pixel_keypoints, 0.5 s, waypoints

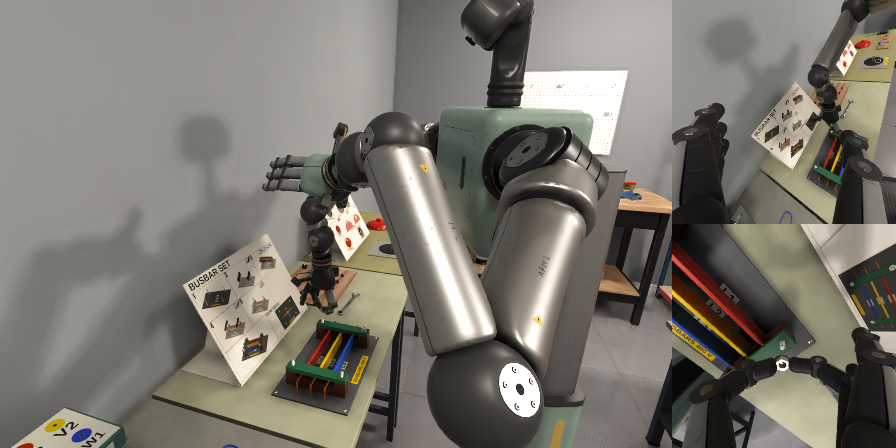R -41 262 1176, 0 95 30, -57 -24 78, 11, tips 0 -17 129, 23 82 144, 0 12 131, -23 81 144. L -55 -66 749, -39 9 91, 88 34 34, 126, tips 0 76 145, 23 -74 147, 0 -74 147, -23 -74 147. Base. Camera 1548, 1 -95 -31

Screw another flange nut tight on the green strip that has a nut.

R485579499487634503484631495t500505498i500500500m500491495r500500500 L495428501 B500500500
